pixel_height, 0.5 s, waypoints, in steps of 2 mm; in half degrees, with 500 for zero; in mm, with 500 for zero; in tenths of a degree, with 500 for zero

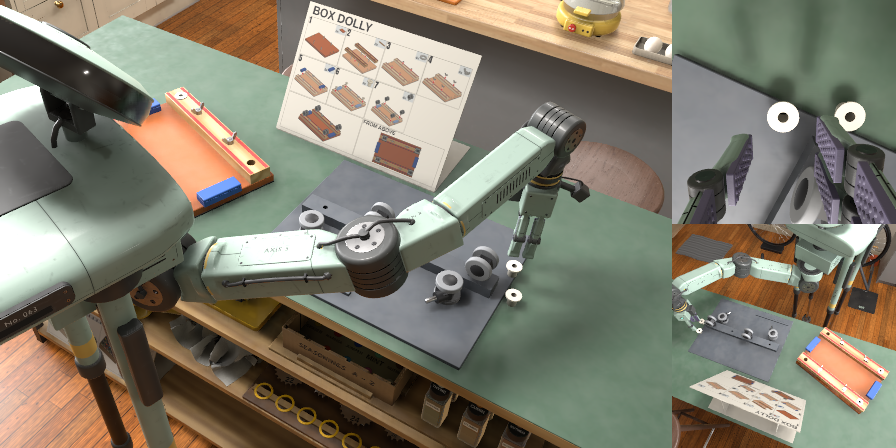R 359 906 908, -1 100 1, -14 0 -99, 42. Base. Camera 1894, 2 69 72, 100 -2 0

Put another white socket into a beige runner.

R515260464500485498500 B500500500
